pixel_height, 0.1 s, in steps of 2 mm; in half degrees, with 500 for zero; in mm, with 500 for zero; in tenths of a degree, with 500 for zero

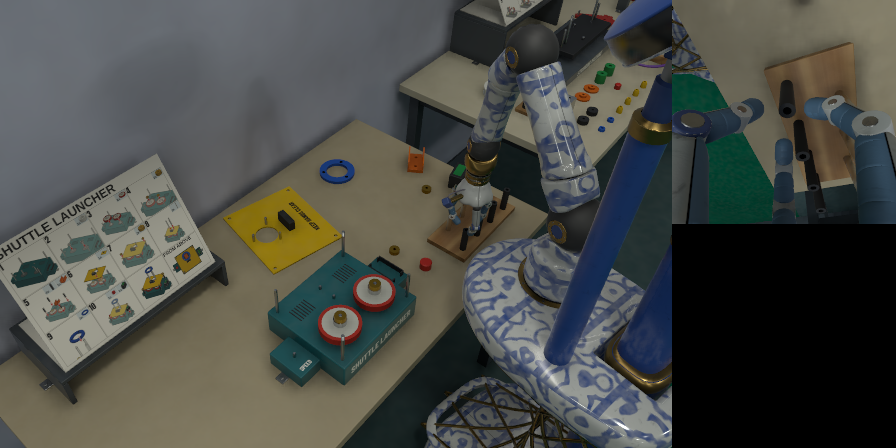R 342 1169 1195, 0 100 -1, -5 1 100, 41, tips 0 -28 146, 25 14 147, -25 14 147. Base. Camera 2022, 0 70 71, 100 0 0

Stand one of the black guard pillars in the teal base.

R467226419500500500489t500504501i495497500m505497500 B500500500
